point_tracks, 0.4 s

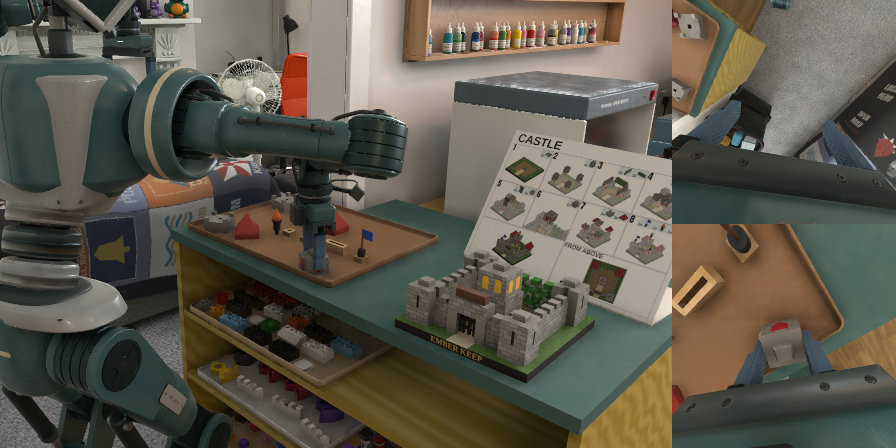R -44 68 1283, -2 95 33, 38 31 -87, 46. L -498 -334 1582, -2 94 33, -93 -14 35, 110. Base. Camera 1322, 2 -94 -33
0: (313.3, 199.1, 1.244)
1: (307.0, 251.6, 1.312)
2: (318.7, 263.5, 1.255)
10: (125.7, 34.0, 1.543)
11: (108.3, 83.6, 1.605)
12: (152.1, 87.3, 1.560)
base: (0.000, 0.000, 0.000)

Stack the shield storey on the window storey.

0: (324.5, 183.0, 1.219)
1: (317.7, 238.0, 1.284)
2: (329.8, 248.3, 1.233)
10: (125.6, 33.9, 1.543)
11: (108.3, 83.5, 1.605)
12: (152.0, 87.2, 1.560)
